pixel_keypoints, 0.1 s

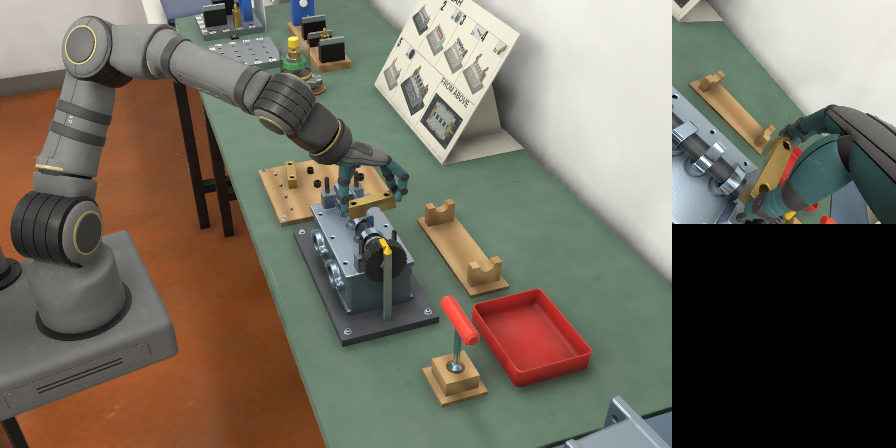R 51 -37 1059, 10 80 59, 95 -26 18, 68, tips 13 0 105, 20 82 107, 5 79 105. Base. Camera 784, -4 -81 -59

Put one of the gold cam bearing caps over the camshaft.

R540383489516497489564482489t500516501i500496501m500490500 B500500500
